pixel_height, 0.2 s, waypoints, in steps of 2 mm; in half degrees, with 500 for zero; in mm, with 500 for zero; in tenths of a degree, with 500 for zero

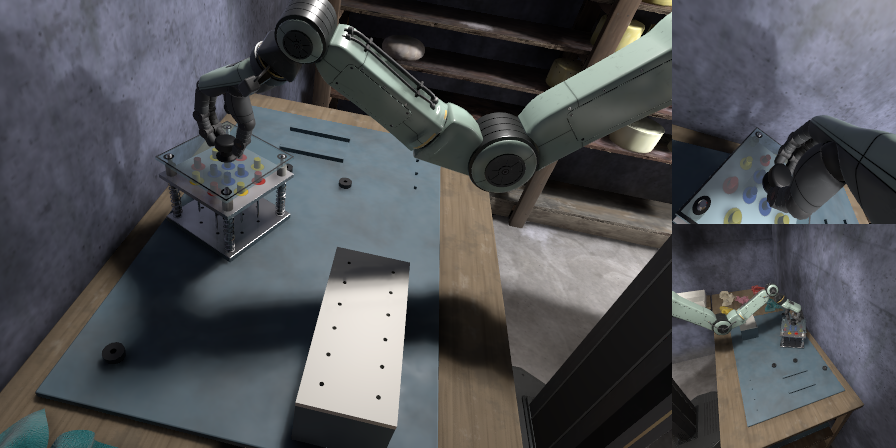R -142 421 677, -6 100 4, -84 -7 54, 29, tips 20 27 149, 31 76 149, 8 74 149, -13 52 67. Base. Camera 1493, 8 66 75, 99 -12 0

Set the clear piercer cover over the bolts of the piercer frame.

R224143532500500500485t500520495i499493498m499490496r500500500 B500500500
